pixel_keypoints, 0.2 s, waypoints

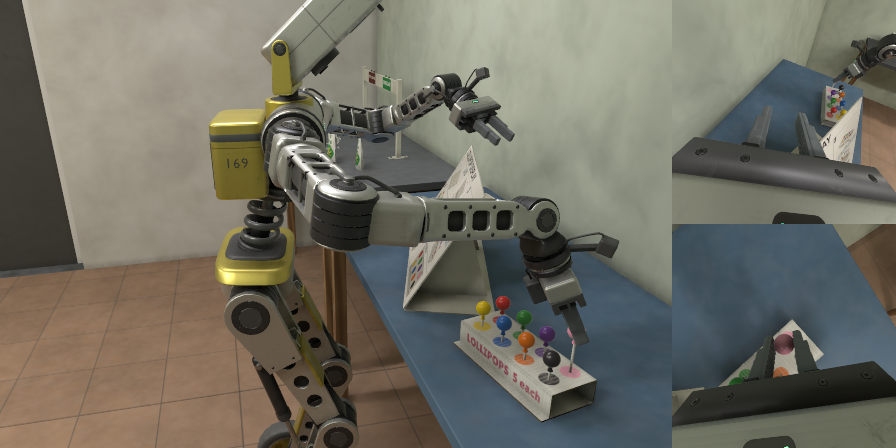R 380 168 872, 44 85 28, -13 37 -92, 25. L 376 -197 1254, 50 68 -53, -85 27 -45, 34. Base. Camera 610, -2 -93 -36

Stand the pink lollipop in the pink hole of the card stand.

R712570505734654501741674506 L630325500655373500672366500 B500500500
